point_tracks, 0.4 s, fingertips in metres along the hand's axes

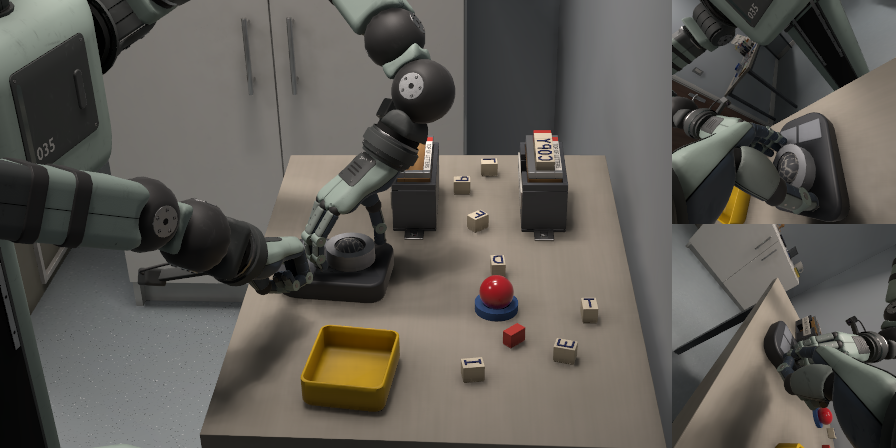R -51 90 1235, 33 79 52, 38 -62 69, 0, tips 28 65 80, 24 92 102, 5 34 53, -9 32 50. L 13 25 1302, 6 87 49, 91 -25 34, 70, tips 13 2 105, 18 -80 105, 3 -81 105, -11 -81 102. Base. Camera 716, -6 -87 -50
0: (248.2, 219.0, 1.173)
1: (285.3, 310.8, 1.229)
2: (292.7, 298.8, 1.242)
3 thumb: (0.028, 0.065, 0.080)
4 index: (0.024, 0.092, 0.102)
5 middle: (0.005, 0.034, 0.053)
6 ring: (-0.009, 0.032, 0.050)
10: (341.1, 151.8, 1.243)
11: (381.1, 234.7, 1.318)
12: (311.2, 254.8, 1.287)
13 thumb: (0.013, 0.002, 0.105)
14 index: (0.018, -0.080, 0.105)
15 middle: (0.003, -0.081, 0.105)
16 ring: (-0.011, -0.081, 0.102)
base: (0.000, 0.000, 0.000)

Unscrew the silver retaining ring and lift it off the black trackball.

0: (249.2, 222.4, 1.177)
1: (284.8, 315.4, 1.230)
2: (292.3, 303.6, 1.244)
4 index: (0.025, 0.086, 0.105)
10: (342.5, 152.8, 1.243)
11: (377.2, 236.2, 1.317)
12: (317.9, 255.2, 1.287)
13 thumb: (0.013, -0.004, 0.105)
14 index: (0.018, -0.073, 0.105)
15 middle: (0.004, -0.073, 0.105)
16 ring: (-0.011, -0.072, 0.102)
